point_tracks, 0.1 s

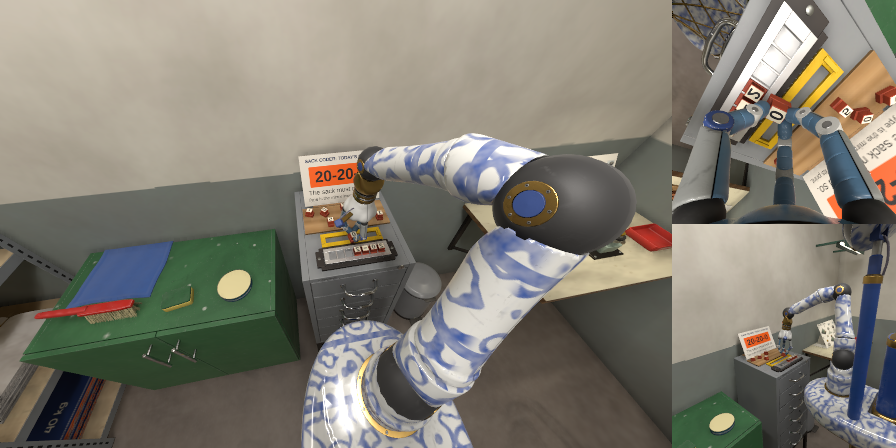R 53 20 691, -12 61 78, -32 -77 55, 14, tips 0 -27 148, 8 5 148, -8 6 148. Base. Head -10 48. Camera 604, 0 -67 -74
0: (360.4, 203.2, 0.597)
1: (354.3, 234.1, 0.681)
2: (350.3, 225.3, 0.700)
3: (0.000, -0.027, 0.148)
4: (0.008, 0.005, 0.148)
5: (-0.008, 0.006, 0.148)
base: (0.000, 0.000, 0.000)
head: (-0.180, 0.830)

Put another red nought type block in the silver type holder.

0: (358.2, 213.6, 0.585)
1: (349.7, 241.6, 0.673)
2: (348.2, 236.1, 0.685)
3: (0.000, -0.016, 0.144)
4: (0.005, -0.002, 0.145)
5: (-0.006, -0.001, 0.146)
